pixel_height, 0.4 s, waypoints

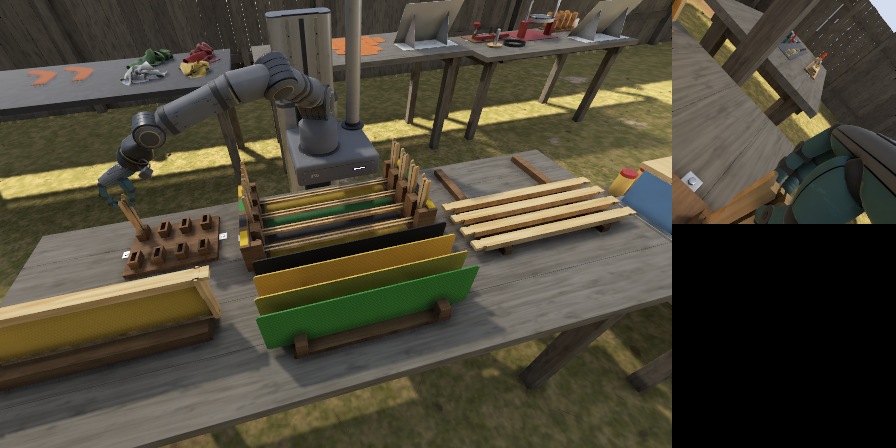R -555 479 599, -14 99 -3, -96 -14 -24, 21, tips 13 23 105, 18 56 105, 3 56 105. Base. Camera 613, -2 69 72, 100 3 0

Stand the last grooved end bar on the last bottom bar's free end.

R122202134500500500486t501510500i501495500m500494500 B500500500
